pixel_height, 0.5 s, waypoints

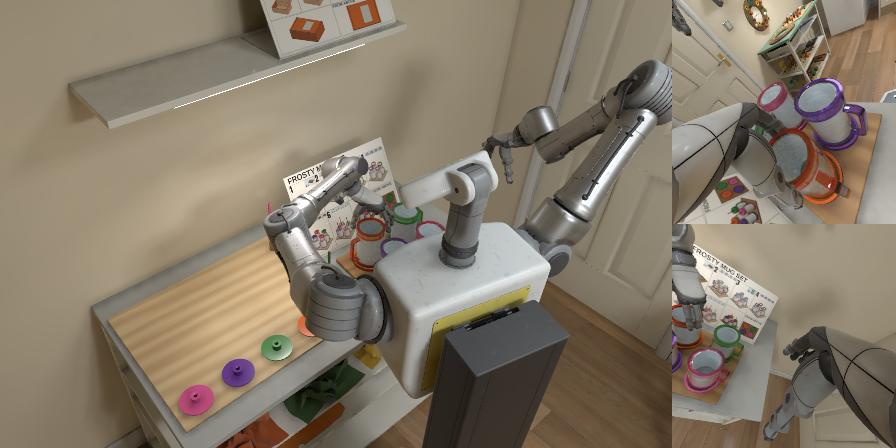R 471 933 1362, 0 100 0, -42 0 91, 104, tips 9 -10 133, 25 112 135, 7 113 135, -11 113 131. L 119 1159 1363, 0 100 1, -100 0 0, 93, tips 10 3 134, 26 -107 136, 7 -106 135, -11 -47 61. Base. Camera 1320, 0 64 76, 100 -1 0

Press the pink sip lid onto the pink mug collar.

R494168386 L369221182500500500506t499504500i499496500m500497500r500503511 B500500500
